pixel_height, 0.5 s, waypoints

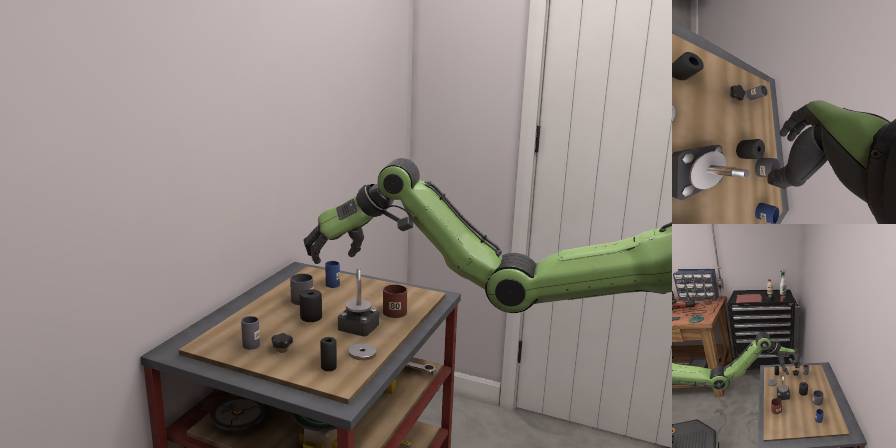R -9 472 1256, -12 84 53, -97 0 -23, 59, tips 15 10 124, 23 84 125, 6 84 125, -10 40 66. Base. Camera 647, 0 31 95, 100 1 0

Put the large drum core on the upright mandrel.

R313279111501498501503t500499500i500501500m500501500r500500500 B500500500
